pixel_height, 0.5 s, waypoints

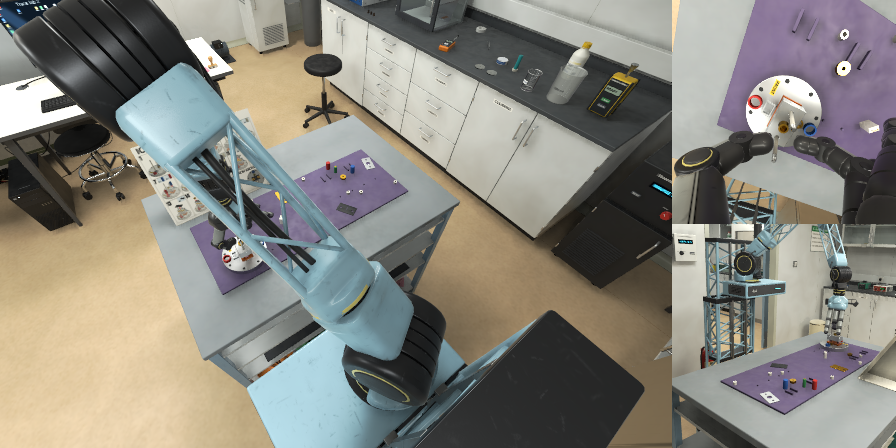R -311 800 556, 0 100 0, 54 0 84, 23, tips 0 -25 158, 30 124 157, 0 22 160, -30 122 160. Base. Camera 913, 0 80 61, 100 0 0

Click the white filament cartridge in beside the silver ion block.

R250222129500485500506t500497500m500504500r500503497 B500500500
